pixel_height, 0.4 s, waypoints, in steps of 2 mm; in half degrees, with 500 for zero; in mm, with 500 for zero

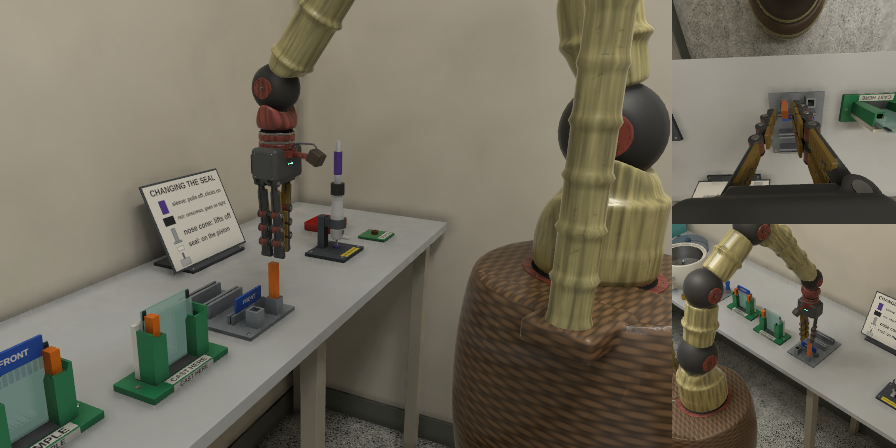R -100 318 978, 0 100 0, -44 0 -90, 27. Camera 1266, 0 28 96, 100 -1 0

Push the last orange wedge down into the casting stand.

R278256460500501501501
